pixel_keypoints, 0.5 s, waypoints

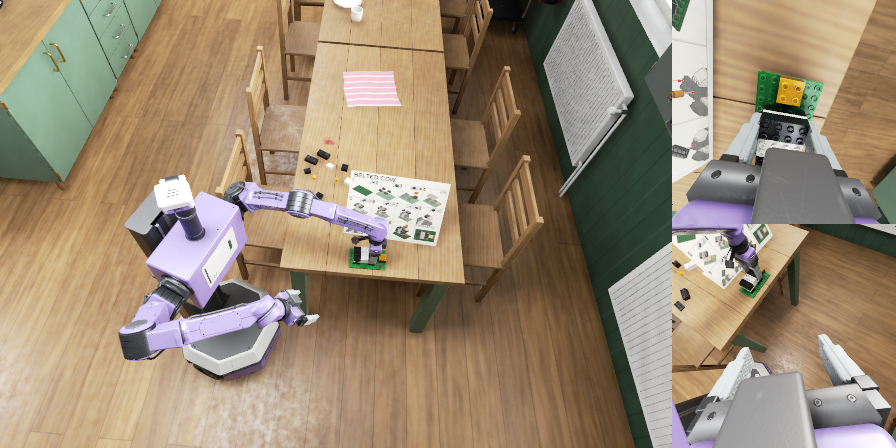R -102 268 1421, 48 10 87, 61 68 -41, 94. L 158 130 1872, -4 54 84, -6 84 -55, 62. Base. Camera 2431, 4 -55 -84

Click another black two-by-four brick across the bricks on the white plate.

R447625500 L539520496535557494536527498 B500500500
